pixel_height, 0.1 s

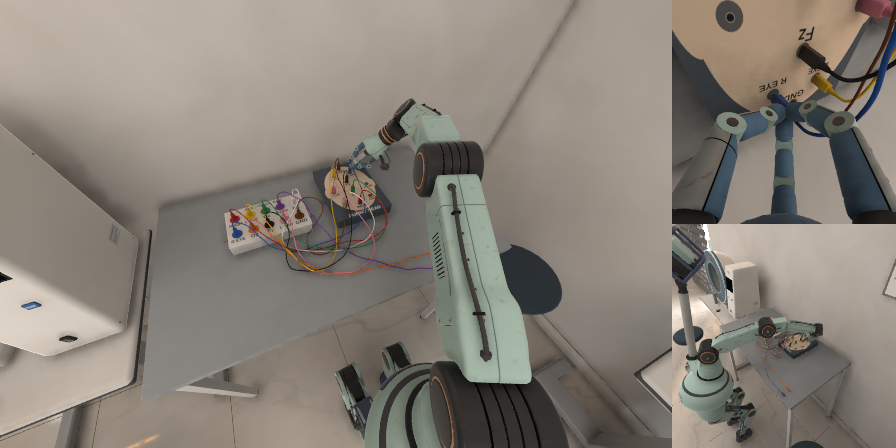R 67 550 710, -63 78 8, -77 -63 12, 1, tips 0 -6 146, 8 5 146, -8 5 147. Base. Head -22 52. Camera 629, 0 79 62, 100 0 0

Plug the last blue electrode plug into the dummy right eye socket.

R353164076500500500499t500502498i495497498m505497498 B500500500
